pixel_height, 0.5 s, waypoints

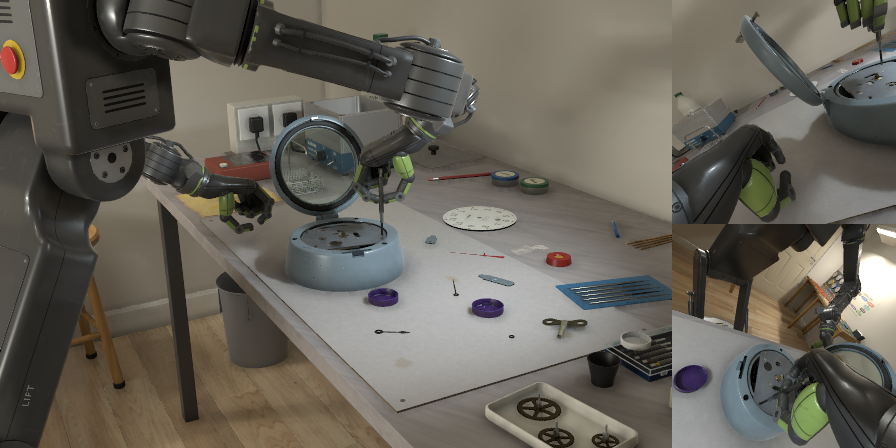R 55 435 1338, -9 99 5, -99 -10 8, 0, tips 18 36 106, 19 53 108, 7 45 62, -10 43 56, -22 42 51. L -171 528 1506, 37 93 -1, -79 31 -53, 3, tips 17 -34 107, 18 -60 107, 6 -43 74, -10 -40 66, -21 -39 59. Base. Camera 554, -1 33 94, 100 4 0

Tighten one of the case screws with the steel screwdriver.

R380204119501550499500t502512494i502488492m500500501r500500500l500500500 L257228026500500500501t500500500i500500500m500500499r500500500l500500500 B500500500
